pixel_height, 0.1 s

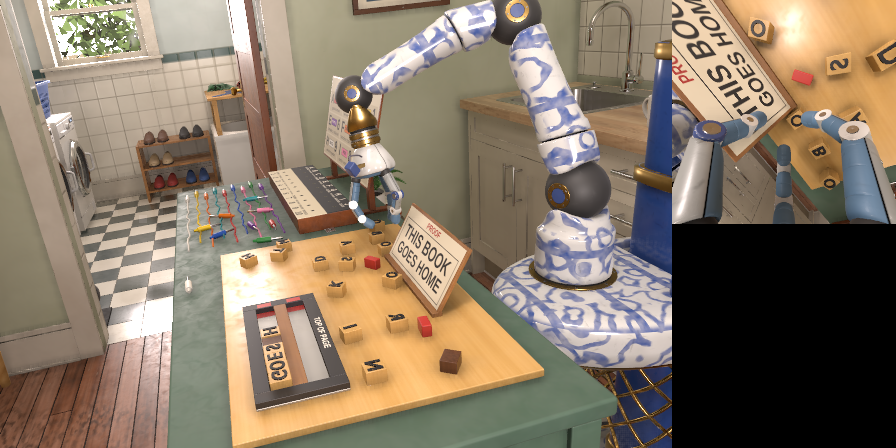R 59 383 1036, 16 96 -22, -55 27 79, 46, tips 0 -31 147, 27 16 147, -27 15 147. Base. Camera 480, -4 35 94, 99 11 0

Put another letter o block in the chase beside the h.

R385225079498542499499t500500500i500499500m500500500 B500500500
